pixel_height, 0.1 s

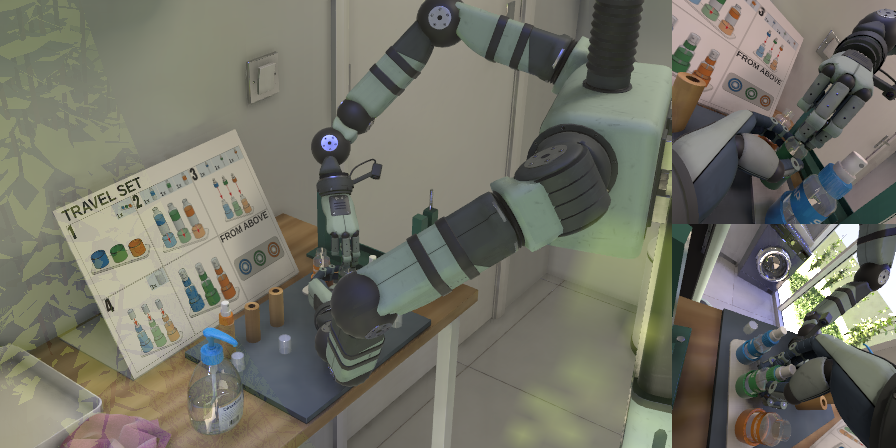R 19 851 1434, 1 100 0, 16 0 -99, 16, tips 11 23 104, 19 52 105, 5 52 105, -8 33 52. L 15 883 1430, 55 5 83, 84 -1 -55, 24, tips 11 -21 104, 20 -57 105, 3 -58 105, -9 -36 47. Base. Camera 953, 0 48 88, 100 0 0

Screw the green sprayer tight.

R347258102500557500485t503515496i499494498m500494497r500500499 L344275069500500500486t504462481i498520493m501519492r500500500 B500500500
